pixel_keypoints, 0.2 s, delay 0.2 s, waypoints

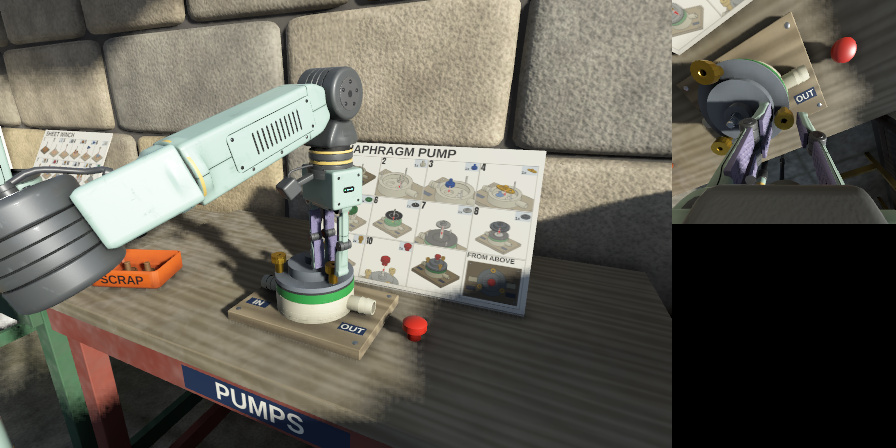R -5 55 599, 1 94 33, 59 26 -77, 33. Base. Camera 372, -1 -95 -33

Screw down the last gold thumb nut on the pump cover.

R494440501489545491503556511 B501500500
